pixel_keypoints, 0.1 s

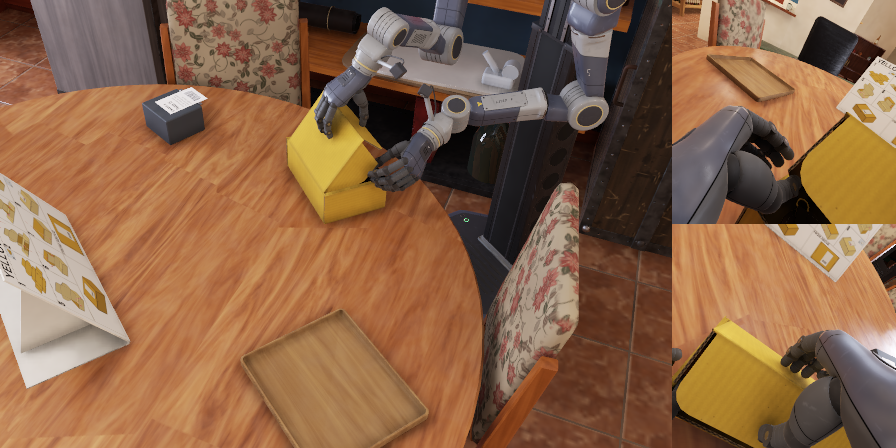R 22 -220 1505, 5 71 71, -91 32 -26, 69, tips 14 5 124, 20 89 125, 4 89 125, -12 90 122, -27 91 108. L 85 -118 1481, -90 36 25, -3 -61 79, 17, tips 15 -31 124, 21 -63 125, 4 -63 125, -12 -63 122, -28 -65 109. Base. Camera 1038, 2 -73 -68

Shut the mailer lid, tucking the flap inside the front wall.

R502292502521351501489367504t503502500i500500500m500500500r500500500 L597382498546406501548422497t500500500i500500500m500500500r500500500l500499500 B500500500
